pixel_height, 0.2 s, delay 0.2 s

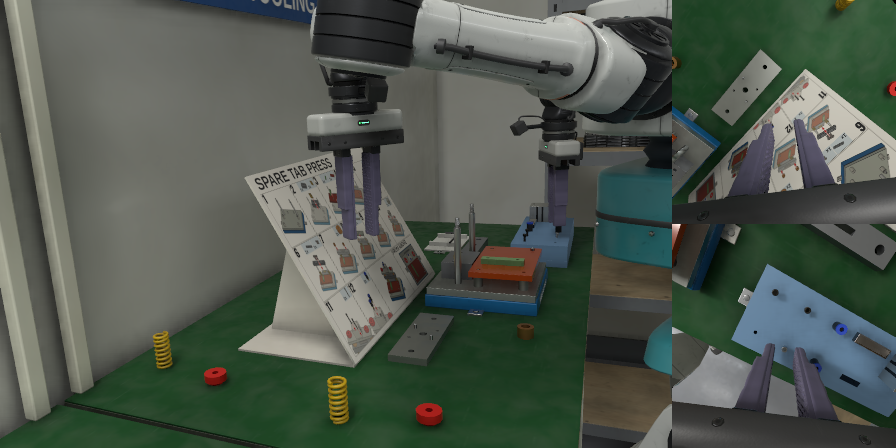R 448 284 1208, 0 100 0, 7 0 100, 24. L 25 193 829, 0 100 0, -89 0 -45, 26. Base. Camera 370, -1 22 98, 100 6 0

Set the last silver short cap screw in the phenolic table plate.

R556228063500500500500 L360227178 B500500500
